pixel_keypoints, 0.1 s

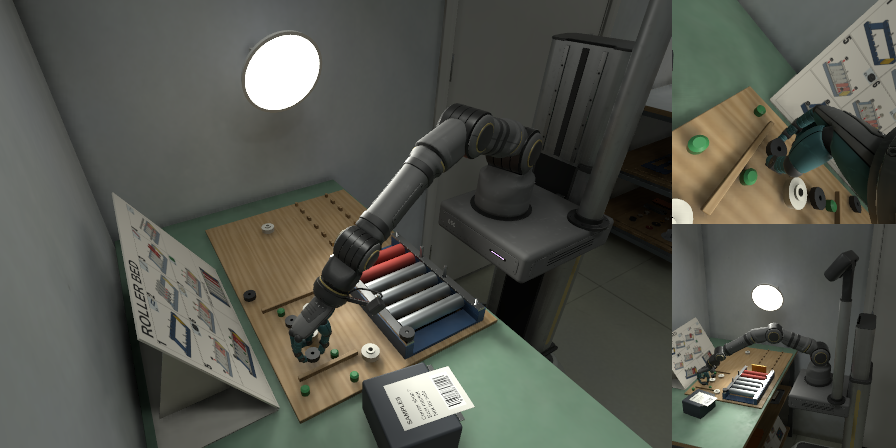R -44 236 755, 4 83 56, -87 30 -39, 12, tips 13 21 104, 14 54 105, 5 37 59. Base. Camera 647, -4 -83 -55

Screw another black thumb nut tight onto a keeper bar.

R473594522483661519474669522t501514497i501488497m500500498 B500500500
